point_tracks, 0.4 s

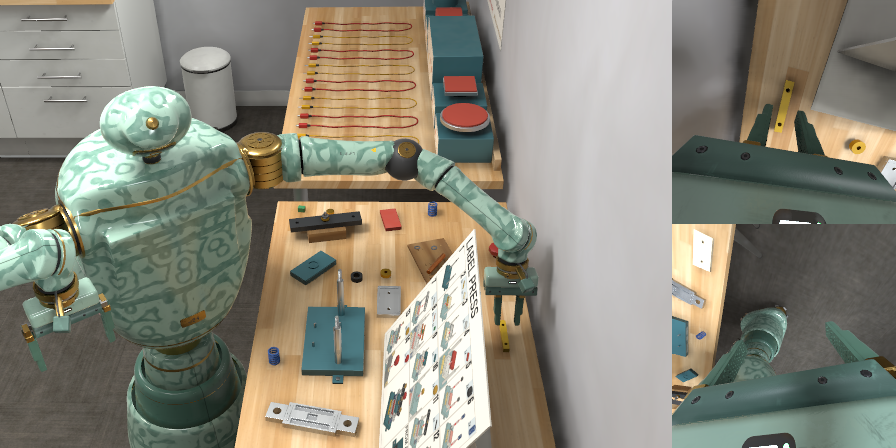R -444 212 1394, 3 79 61, -84 35 -41, 110. L 383 212 1822, 1 90 43, -100 -1 5, 32. Base. Camera 2147, -3 -79 -61
0: (58.6, 295.2, 1.321)
1: (111.3, 331.7, 1.421)
2: (37.3, 363.0, 1.367)
10: (510.3, 270.6, 1.771)
11: (494.5, 317.7, 1.824)
12: (518.0, 318.0, 1.821)
base: (0.000, 0.000, 0.000)

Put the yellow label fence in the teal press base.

0: (58.5, 295.2, 1.321)
1: (111.3, 331.7, 1.421)
2: (37.3, 363.0, 1.367)
10: (508.1, 282.5, 1.790)
11: (492.6, 328.6, 1.844)
12: (515.9, 328.9, 1.840)
